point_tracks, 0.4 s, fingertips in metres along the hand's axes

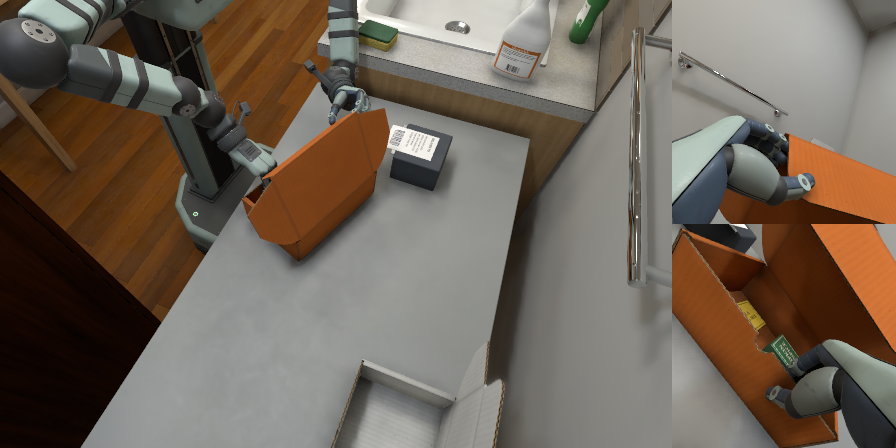R -145 -88 905, 13 61 78, 80 39 -45, 0, tips 14 34 103, 17 44 106, 3 43 105, -10 43 102. L 14 -209 825, -32 80 -50, -81 4 58, 30, tips 18 -18 104, 17 -64 105, 3 -58 104, -10 -61 102. Base. Camera 773, 0 -54 -84
0: (254.1, 141.4, 0.812)
1: (266.3, 181.5, 0.910)
2: (272.9, 184.7, 0.901)
3 thumb: (0.014, 0.034, 0.103)
4 index: (0.017, 0.044, 0.106)
5 middle: (0.003, 0.043, 0.105)
6 ring: (-0.010, 0.043, 0.102)
10: (359.3, 81.7, 0.885)
11: (332.1, 121.4, 0.839)
12: (352.5, 116.7, 0.810)
13 thumb: (0.018, -0.018, 0.104)
14 index: (0.017, -0.064, 0.105)
15 middle: (0.003, -0.058, 0.104)
16 ring: (-0.010, -0.061, 0.102)
base: (0.000, 0.000, 0.000)

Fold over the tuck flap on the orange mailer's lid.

0: (253.9, 141.4, 0.812)
1: (266.1, 181.6, 0.910)
2: (272.7, 184.7, 0.901)
3 thumb: (0.016, 0.059, 0.090)
4 index: (0.015, 0.023, 0.096)
5 middle: (0.004, 0.037, 0.101)
6 ring: (-0.010, 0.040, 0.100)
10: (359.4, 82.5, 0.886)
11: (332.5, 122.6, 0.841)
12: (352.8, 116.7, 0.809)
13 thumb: (0.013, -0.017, 0.104)
14 index: (0.017, -0.062, 0.105)
15 middle: (0.003, -0.062, 0.105)
16 ring: (-0.010, -0.062, 0.102)
